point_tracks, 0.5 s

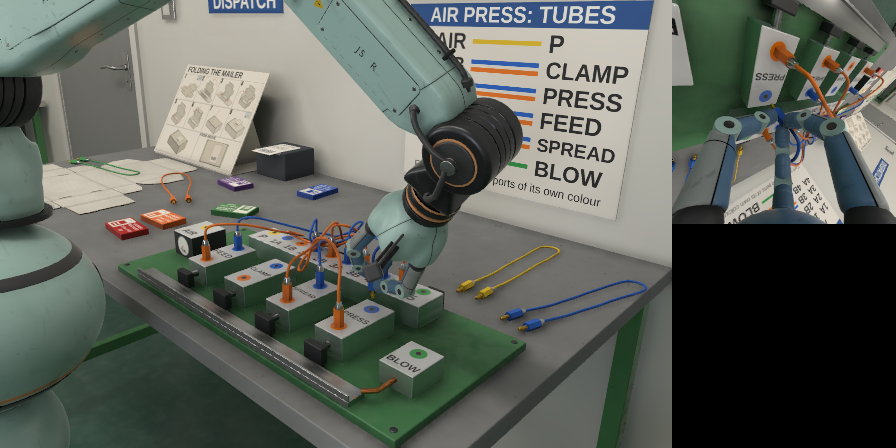R 51 61 751, -31 54 78, -40 -82 41, 10, tips 0 -17 147, 8 4 144, -12 4 145. Base. Camera 406, 0 -94 -34
0: (413.7, 219.8, 0.657)
1: (379.7, 280.3, 0.745)
2: (369.9, 260.6, 0.757)
3: (0.000, -0.017, 0.147)
4: (0.008, 0.004, 0.144)
5: (-0.012, 0.004, 0.145)
base: (0.000, 0.000, 0.000)

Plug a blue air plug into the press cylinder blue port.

0: (412.8, 230.2, 0.660)
1: (376.8, 286.4, 0.749)
2: (370.2, 273.0, 0.757)
3: (0.000, -0.017, 0.146)
4: (-0.001, 0.002, 0.139)
5: (-0.003, 0.004, 0.142)
